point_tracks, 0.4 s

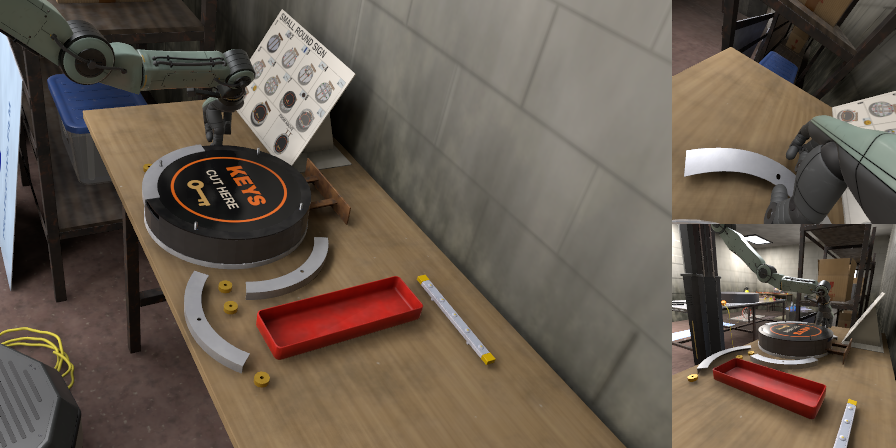R -312 -196 1680, -13 89 43, -33 -45 83, 27, tips 22 25 129, 22 88 130, 8 52 89, -13 48 79. Base. Camera 908, 16 -79 -59
0: (214.5, 99.3, 1.629)
1: (213.4, 148.7, 1.661)
2: (210.3, 142.3, 1.700)
3: (0.022, 0.025, 0.129)
4: (0.022, 0.088, 0.130)
5: (0.008, 0.052, 0.089)
6: (-0.013, 0.048, 0.079)
base: (0.000, 0.000, 0.000)

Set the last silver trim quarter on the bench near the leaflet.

0: (212.9, 80.4, 1.585)
1: (211.0, 131.4, 1.618)
2: (210.1, 125.0, 1.658)
4: (0.022, 0.089, 0.130)
6: (-0.013, 0.049, 0.079)
